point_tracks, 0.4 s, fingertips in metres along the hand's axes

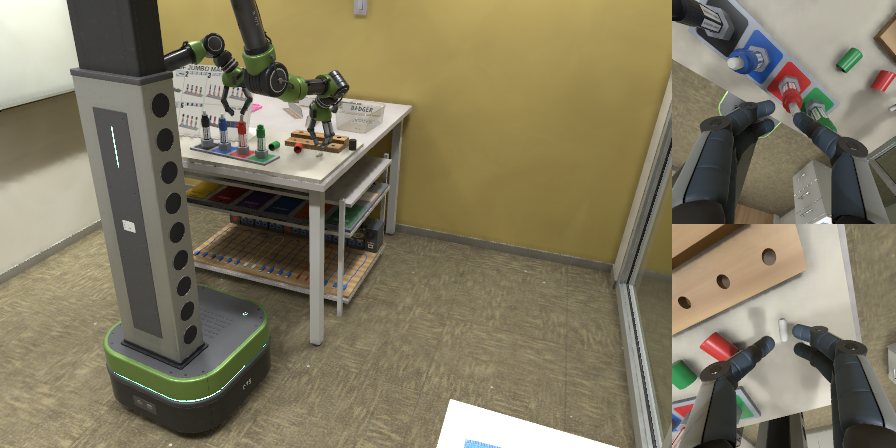R -58 -302 1975, -2 89 45, 76 30 -57, 20, tips 0 -19 146, 12 18 147, -12 18 147. L -356 -408 1911, -2 89 45, 99 -4 12, 20, tips 0 19 146, 12 -18 147, -12 -18 147. Base. Camera 1437, 2 -89 -45
0: (319.4, 109.8, 1.921)
1: (315.3, 140.6, 1.987)
2: (323.3, 142.9, 1.964)
3 thumb: (0.000, -0.019, 0.146)
4 index: (0.012, 0.018, 0.147)
5 middle: (-0.012, 0.018, 0.147)
10: (233.9, 75.7, 1.857)
11: (241.7, 109.6, 1.913)
12: (230.5, 109.7, 1.908)
13 thumb: (0.000, 0.019, 0.146)
14 index: (0.012, -0.018, 0.147)
15 middle: (-0.012, -0.018, 0.147)
base: (0.000, 0.000, 0.000)

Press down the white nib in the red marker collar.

0: (319.4, 109.8, 1.921)
1: (315.3, 140.5, 1.987)
2: (323.4, 142.9, 1.964)
3 thumb: (0.000, -0.020, 0.145)
10: (231.7, 76.6, 1.857)
11: (239.7, 110.4, 1.914)
12: (228.4, 110.6, 1.909)
